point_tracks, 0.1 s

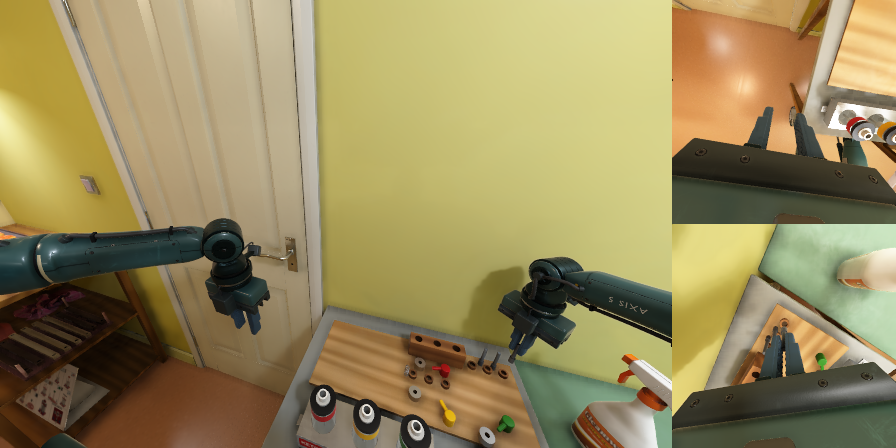R 424 285 520, 0 91 42, 45 38 -81, 6. L -188 213 477, 2 89 45, 93 15 -34, 31. Base. Camera 587, 0 -91 -42
0: (536.9, 307.1, 0.470)
1: (511.3, 341.3, 0.531)
2: (523.7, 350.5, 0.510)
10: (234.1, 279.2, 0.423)
11: (256.4, 326.8, 0.469)
12: (237.3, 319.6, 0.486)
base: (0.000, 0.000, 0.000)

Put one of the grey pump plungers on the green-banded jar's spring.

0: (531.7, 302.0, 0.436)
1: (505.1, 339.4, 0.496)
2: (518.1, 349.1, 0.475)
10: (218.9, 269.8, 0.450)
11: (240.4, 316.0, 0.495)
12: (221.9, 310.2, 0.509)
